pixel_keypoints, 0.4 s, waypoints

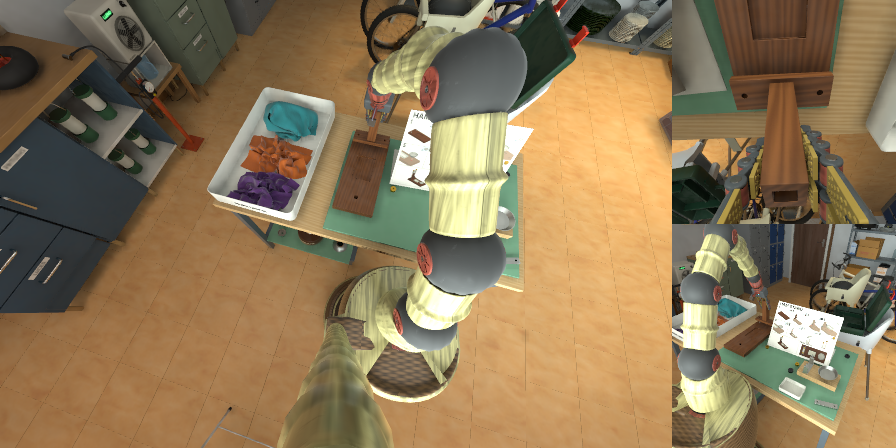R 160 -427 896, 12 -9 99, -96 -25 9, 35. Base. Camera 1678, 0 -36 -93

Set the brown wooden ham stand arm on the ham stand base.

R541320501542341503536340499 B500500500
